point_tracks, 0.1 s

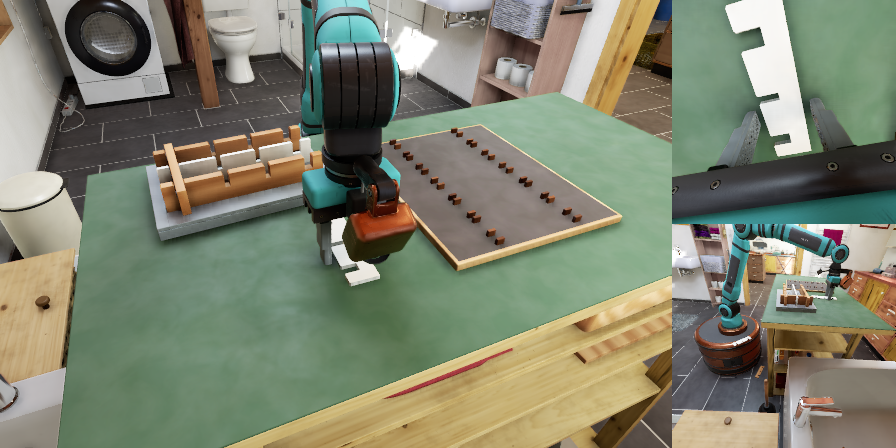R 18 33 577, 0 79 62, 94 -21 27, 56. Base. Camera 1253, 0 -79 -62
0: (350.3, 171.4, 0.503)
1: (321.8, 253.7, 0.566)
2: (374.0, 241.1, 0.587)
base: (0.000, 0.000, 0.000)

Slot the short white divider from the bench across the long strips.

0: (350.5, 171.1, 0.502)
1: (341.1, 248.8, 0.573)
2: (355.8, 245.3, 0.579)
